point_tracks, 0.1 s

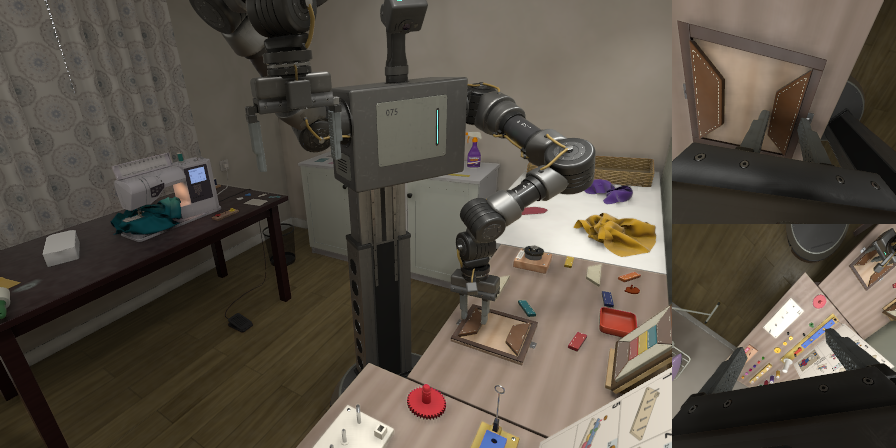R -57 -105 611, 8 92 38, 93 -21 30, 110. L 364 242 1028, 11 93 36, -80 -13 58, 41. Base. Camera 680, -8 -92 -38
0: (289.0, 74.4, 0.566)
1: (257.6, 162.8, 0.592)
2: (337.4, 149.8, 0.631)
10: (473.9, 275.0, 0.985)
11: (461.7, 312.1, 1.045)
12: (485.2, 318.3, 1.010)
base: (0.000, 0.000, 0.000)

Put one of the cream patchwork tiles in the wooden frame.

0: (289.3, 74.3, 0.566)
1: (257.9, 162.7, 0.592)
2: (337.6, 149.7, 0.631)
10: (478.4, 264.6, 0.995)
11: (465.6, 301.7, 1.057)
12: (488.9, 307.7, 1.021)
